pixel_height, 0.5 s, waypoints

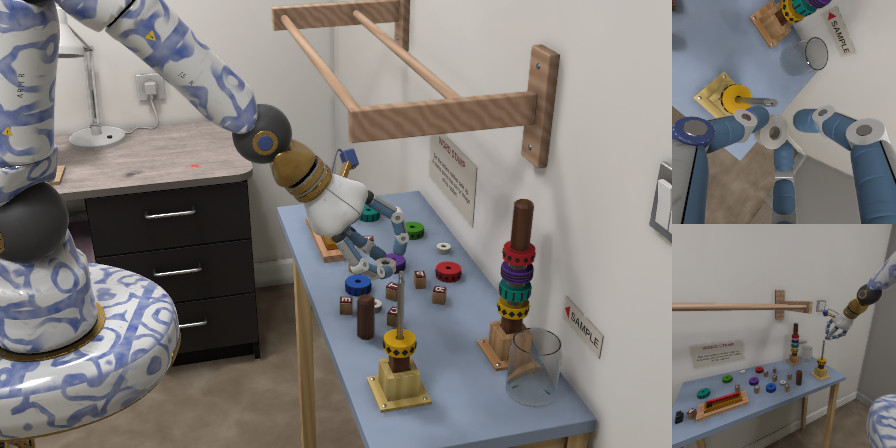R 63 548 956, 64 76 10, 50 -32 -81, 26, tips 0 -23 147, 15 9 145, -20 12 147. Base. Camera 799, -1 46 89, 100 1 0

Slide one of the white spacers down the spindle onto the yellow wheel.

R401251250501500504485t500504499i500500500m503494498 B500500500
